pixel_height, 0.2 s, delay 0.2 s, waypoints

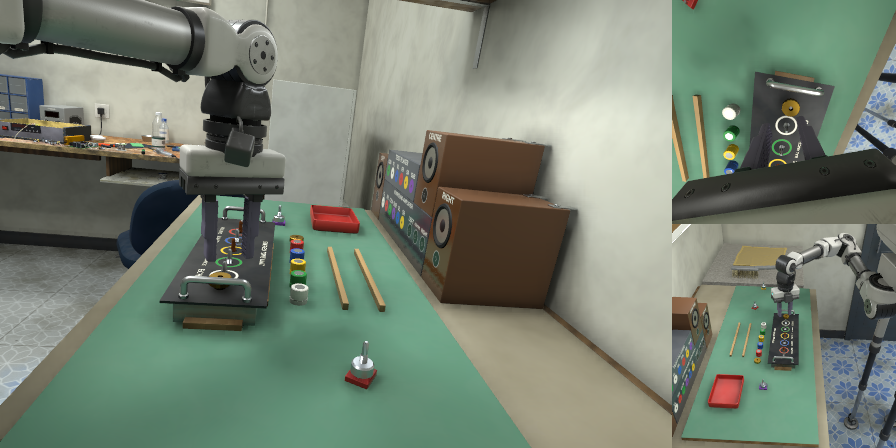R -110 182 475, 0 100 0, -87 0 -49, 35. Base. Camera 272, 3 27 96, 99 -12 0

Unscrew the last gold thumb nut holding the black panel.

R219271067499512500500 B499500500
